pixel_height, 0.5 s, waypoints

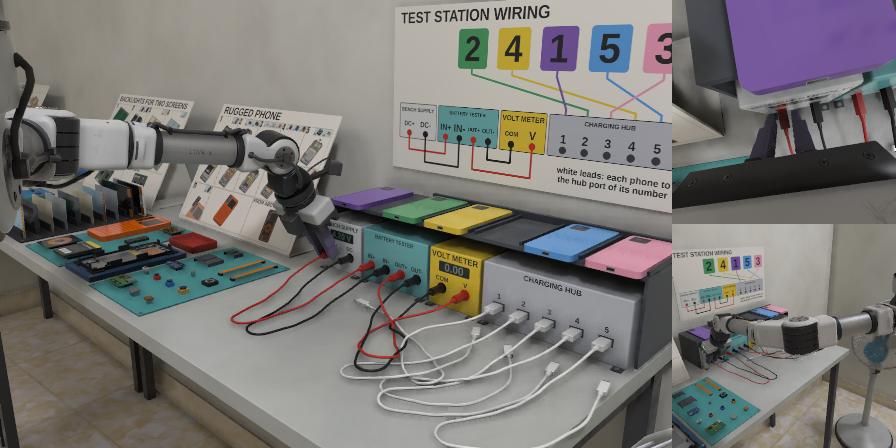R -21 364 1113, 36 87 35, 69 0 -72, 21. Camera 407, 0 27 96, 100 1 0

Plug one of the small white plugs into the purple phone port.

R322238067498493501497
